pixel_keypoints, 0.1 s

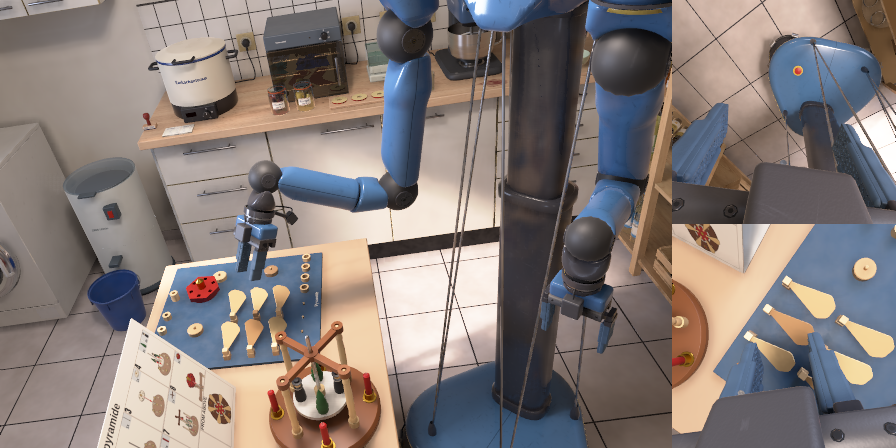R -202 108 1291, -21 94 26, -70 -33 63, 42. L 451 205 1058, 13 81 57, -75 -29 59, 94. Base. Camera 1008, -14 -81 -57

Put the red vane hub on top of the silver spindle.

R410494531409572532394557532 L743590500 B500500500
